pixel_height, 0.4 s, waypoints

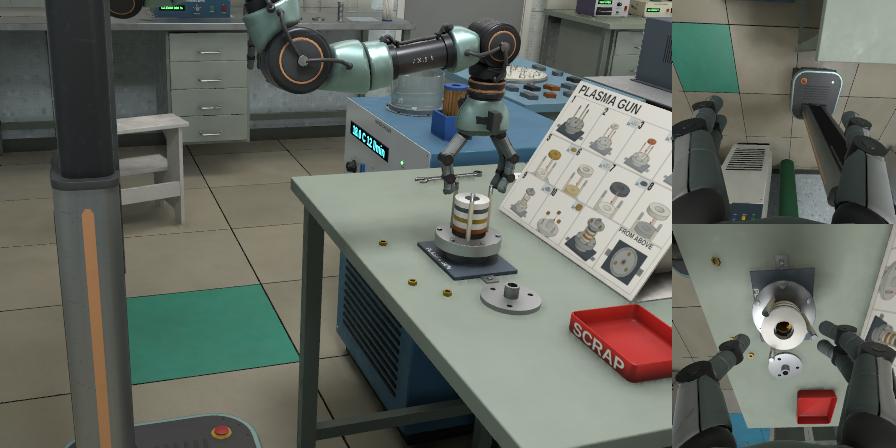R 252 413 1241, 0 100 0, 95 0 32, 76, tips 0 -48 146, 12 46 147, -12 46 146. L -149 329 1728, 0 100 0, 30 0 -95, 126, tips 0 75 145, 12 -74 147, -12 -74 147. Base. Camera 554, 2 37 93, 100 -4 0

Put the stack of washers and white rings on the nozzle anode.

R469221070500500500501t500500500i500500500m500500500 L261068224500500500500 B500500500
